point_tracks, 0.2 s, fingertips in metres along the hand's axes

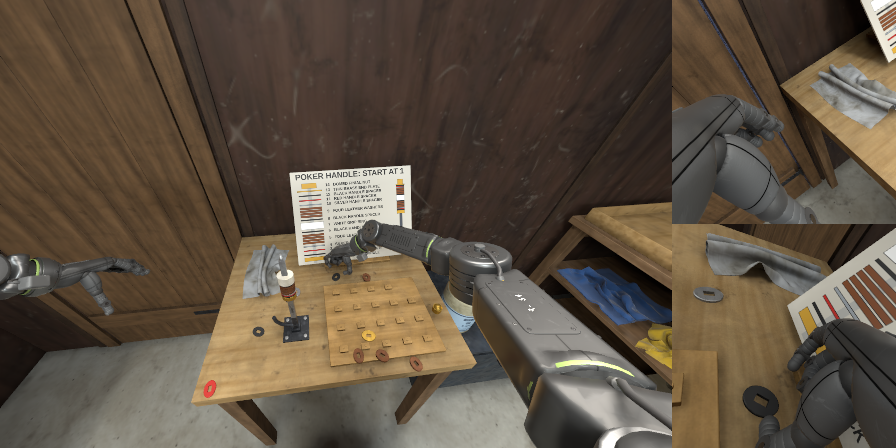R 3 158 756, -14 89 43, -88 -31 35, 28, tips 13 11 93, 13 67 93, 6 37 62, -8 34 55, -18 33 50. L -458 143 492, 34 75 57, -5 62 -78, 81, tips 13 10 103, 18 -89 104, 3 -90 105, -11 -90 102, -24 -88 86. Base. Camera 621, 0 -78 -62
0: (341.3, 239.3, 0.705)
1: (342.2, 272.6, 0.748)
2: (329.5, 267.1, 0.765)
3 thumb: (0.013, 0.011, 0.093)
4 index: (0.013, 0.067, 0.093)
5 middle: (0.006, 0.037, 0.062)
6 ring: (-0.008, 0.034, 0.055)
7 little: (-0.018, 0.033, 0.050)
10: (71.3, 251.2, 0.423)
11: (107.1, 309.2, 0.453)
12: (143.0, 270.1, 0.531)
13 thumb: (0.013, 0.010, 0.103)
14 index: (0.018, -0.089, 0.104)
15 middle: (0.003, -0.090, 0.105)
16 ring: (-0.011, -0.090, 0.102)
17 little: (-0.024, -0.088, 0.086)
base: (0.000, 0.000, 0.000)

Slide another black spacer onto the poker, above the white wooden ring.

0: (340.9, 241.0, 0.708)
1: (341.6, 274.0, 0.751)
2: (329.2, 268.6, 0.768)
3 thumb: (0.013, 0.012, 0.091)
4 index: (0.013, 0.065, 0.092)
5 middle: (0.005, 0.037, 0.063)
6 ring: (-0.008, 0.033, 0.056)
7 little: (-0.018, 0.032, 0.050)
10: (71.4, 251.1, 0.423)
11: (107.1, 309.2, 0.453)
12: (143.1, 270.1, 0.531)
